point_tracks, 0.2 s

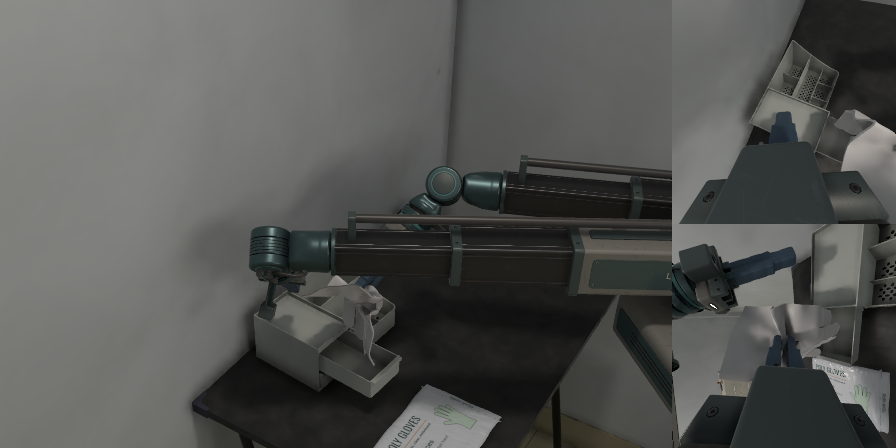R 40 119 1616, -63 78 1, 49 39 78, 7. L -78 114 1685, 11 31 95, 98 9 -15, 0. Camera 1244, -1 -83 -56
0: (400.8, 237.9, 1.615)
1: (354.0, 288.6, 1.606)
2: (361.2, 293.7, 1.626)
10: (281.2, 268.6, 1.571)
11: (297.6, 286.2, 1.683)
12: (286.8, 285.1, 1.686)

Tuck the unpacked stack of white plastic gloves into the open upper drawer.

0: (396.1, 239.3, 1.616)
1: (350.3, 291.0, 1.612)
2: (357.5, 295.1, 1.633)
10: (281.3, 268.7, 1.571)
11: (297.7, 286.3, 1.683)
12: (286.8, 285.1, 1.686)
